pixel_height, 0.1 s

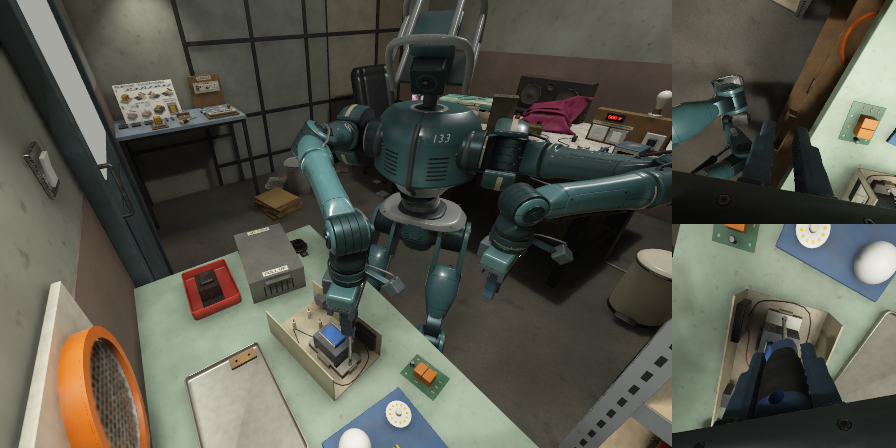R 11 493 393, 1 100 0, -30 0 -95, 32. L 314 490 464, 0 100 1, -72 0 -69, 18. Base. Camera 662, -2 56 83, 100 3 0

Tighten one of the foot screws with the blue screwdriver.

R349319169499442500468 L491289171 B500500500
